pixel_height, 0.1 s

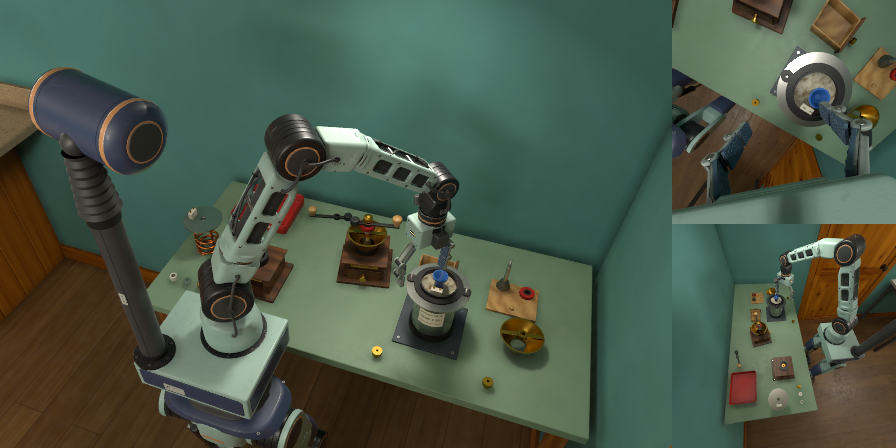R 214 1008 911, -2 100 0, 88 2 47, 113. Base. Camera 1274, 0 68 73, 100 -1 0

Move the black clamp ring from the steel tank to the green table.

R435267253501492499500 B500500500
